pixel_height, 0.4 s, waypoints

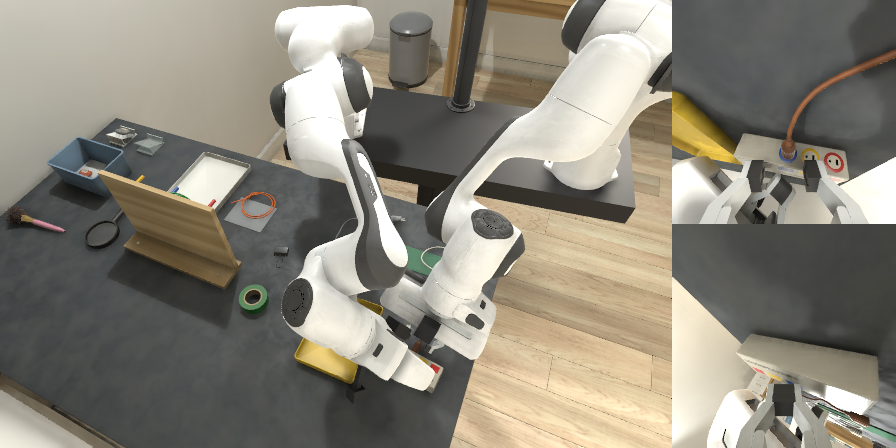R 70 801 326, 61 79 -1, -55 43 71, 0. L 101 807 367, -37 89 -26, 83 19 -53, 34. Camera 850, -6 77 63, 100 7 0

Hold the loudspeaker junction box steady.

R404359038500501500500 L416345022500500500500
